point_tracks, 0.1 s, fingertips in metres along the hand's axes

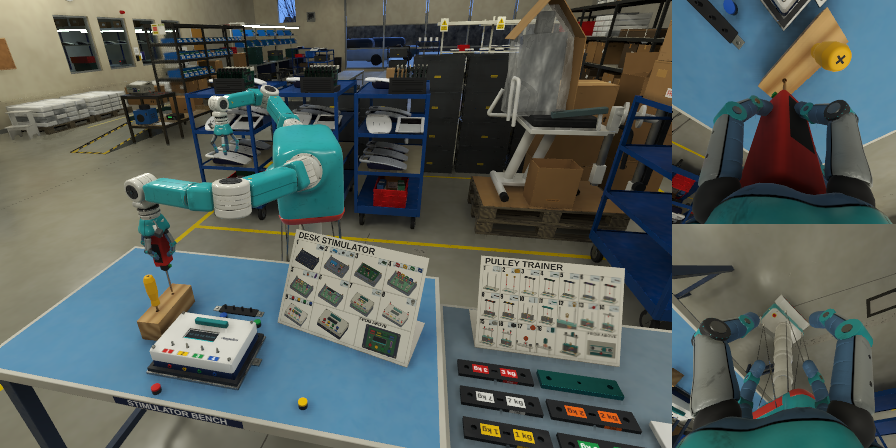R -525 -353 1772, 3 89 46, 99 -10 12, 72, tips 0 -43 123, 43 0 123, 0 43 123, -43 0 123. L -536 87 1135, 3 89 46, -18 46 -87, 35, tips 0 24 121, 24 0 122, 0 -25 122, -24 0 122. Base. Camera 800, -2 -89 -45
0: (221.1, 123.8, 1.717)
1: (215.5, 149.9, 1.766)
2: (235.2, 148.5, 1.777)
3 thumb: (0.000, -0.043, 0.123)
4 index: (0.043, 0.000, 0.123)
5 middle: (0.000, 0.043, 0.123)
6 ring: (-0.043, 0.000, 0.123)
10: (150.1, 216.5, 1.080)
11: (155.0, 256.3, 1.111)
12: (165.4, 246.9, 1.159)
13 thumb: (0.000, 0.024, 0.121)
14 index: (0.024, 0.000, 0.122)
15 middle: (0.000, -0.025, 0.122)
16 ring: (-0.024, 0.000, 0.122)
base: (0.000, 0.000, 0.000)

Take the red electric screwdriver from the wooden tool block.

0: (221.2, 123.8, 1.717)
1: (215.6, 149.8, 1.766)
2: (235.3, 148.5, 1.778)
10: (148.4, 207.2, 1.057)
11: (154.9, 246.8, 1.095)
12: (162.8, 240.0, 1.130)
13 thumb: (0.000, -0.005, 0.102)
14 index: (-0.016, 0.000, 0.090)
15 middle: (0.000, 0.017, 0.089)
16 ring: (0.017, 0.000, 0.089)
